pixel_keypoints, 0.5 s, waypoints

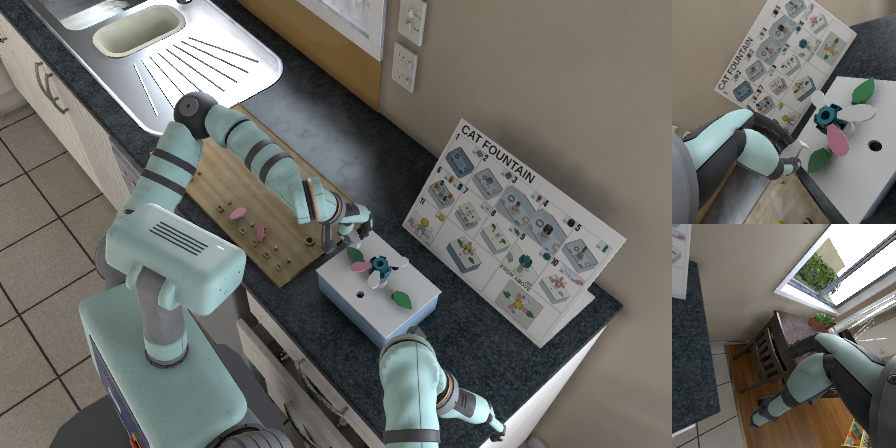R 193 303 1000, 0 59 81, 97 20 -15, 81, tips 13 -10 103, 18 89 104, 3 90 105. L 37 24 1340, -3 54 84, -87 39 -28, 17, tips 13 -24 104, 20 -53 105, 5 -55 105. Base. Camera 1269, 0 -59 -80

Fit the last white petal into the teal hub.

R638749500592782500657807500 L536482499527535500535527498t501482494i499507498m499510496 B500500500
